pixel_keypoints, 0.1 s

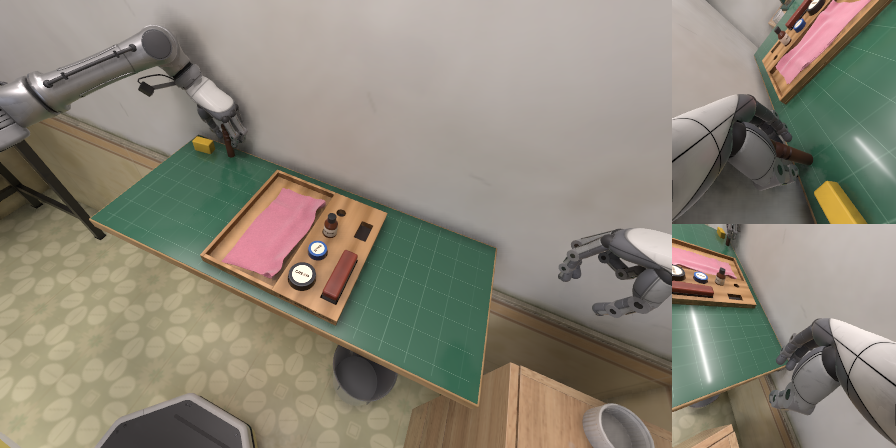R 363 95 439, -9 62 78, -27 -77 57, 39, tips 14 23 134, 26 78 136, 7 79 135, -11 43 71. L -287 -230 803, -1 47 88, -91 -37 19, 35, tips 14 -25 134, 26 -76 136, 7 -76 135, -11 -44 71. Base. Camera 574, 9 -62 -78

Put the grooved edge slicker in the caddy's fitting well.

R826526500763622503735572497t500500500i500500500m500500500r500500500 L376313500385366499398373501t501496500i500505500m500504500r500501500 B500500500
